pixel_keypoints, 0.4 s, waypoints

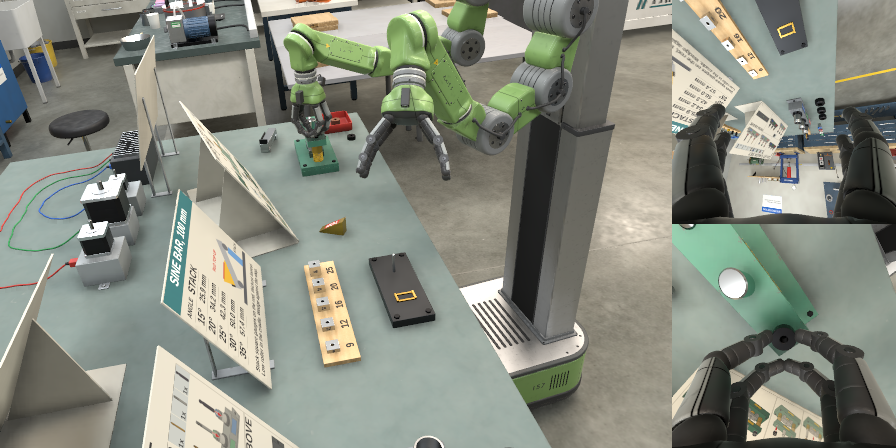R -68 -262 1561, 8 84 54, 89 18 -42, 21, tips 19 -18 146, 18 19 146, -18 6 142, -18 -6 142. L 121 -96 976, -7 99 -11, 97 5 -23, 126, tips 18 74 147, 18 -74 147, -18 -74 147, -18 74 147. Base. Camera 737, -8 -84 -54

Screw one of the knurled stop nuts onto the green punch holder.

R468299507472358509474362506t500517493i500475489m500489494r500512494 L570320500608419500526416500 B500500500
